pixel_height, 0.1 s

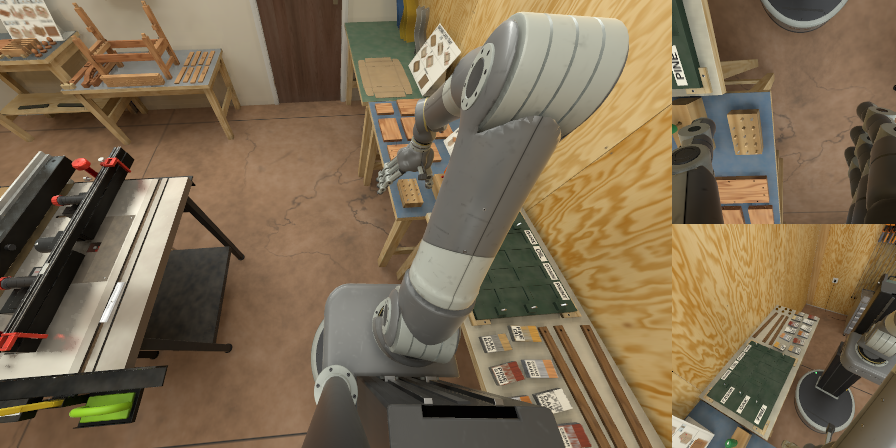R 254 645 544, 0 100 0, -100 0 1, 152, tips 0 -92 176, 30 90 178, 0 90 178, -30 90 178. Base. Camera 879, 0 87 50, 100 0 0

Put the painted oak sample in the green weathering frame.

R404183234 B500500453
